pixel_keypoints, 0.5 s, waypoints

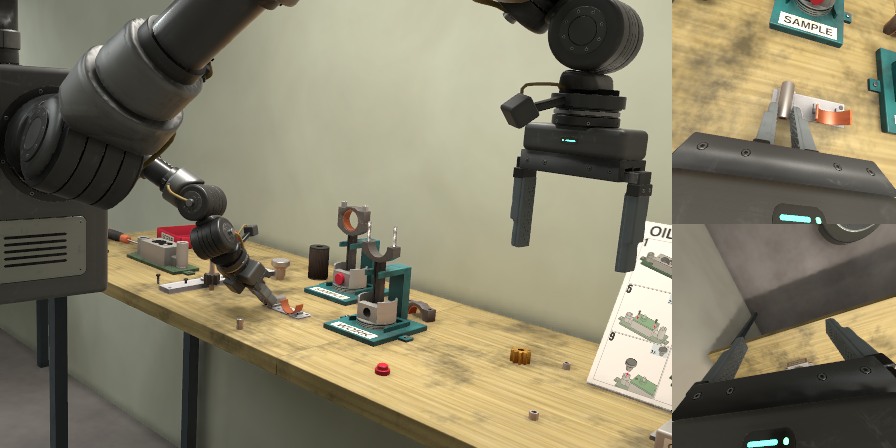R 237 23 739, -6 98 18, -63 -18 76, 110. L -153 162 1615, 46 64 62, 71 16 -69, 19. Base. Camera 1343, 6 -98 -18

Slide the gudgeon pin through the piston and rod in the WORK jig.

L402542492435594496429591488 B500500500
